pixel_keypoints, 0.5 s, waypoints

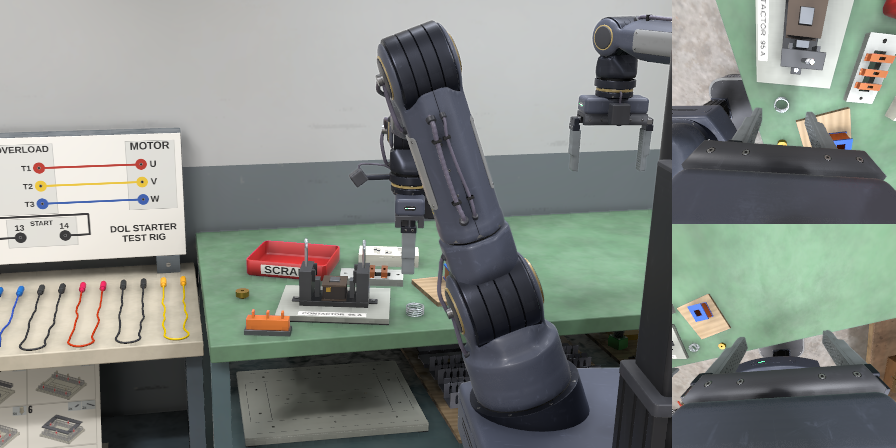R 487 -108 1557, 0 96 28, 100 0 3, 110. L 122 61 1475, -1 96 29, 7 -29 95, 62. Base. Camera 577, 0 -96 -29

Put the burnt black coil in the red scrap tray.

R775309500733409500804409500 L520392501521485501518506501
